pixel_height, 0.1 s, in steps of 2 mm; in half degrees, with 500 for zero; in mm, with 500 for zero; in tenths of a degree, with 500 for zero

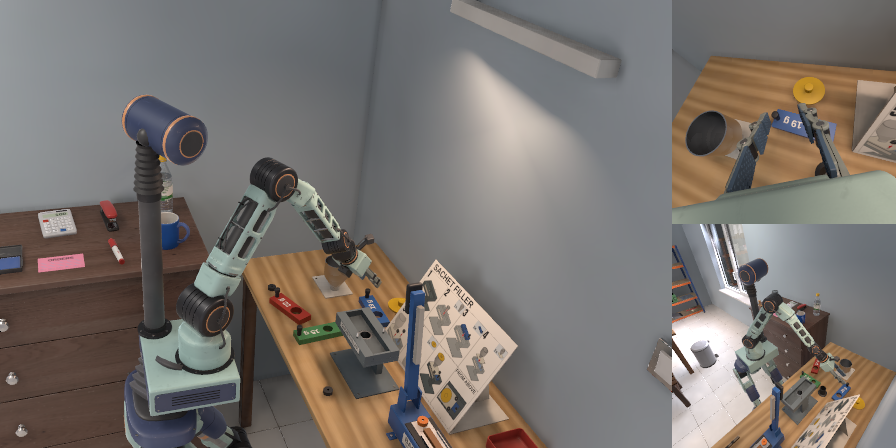R 216 1189 1822, 45 74 51, 75 0 -66, 50. Base. Camera 2099, 4 48 88, 100 -9 0

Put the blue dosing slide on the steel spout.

R367280442508475496500
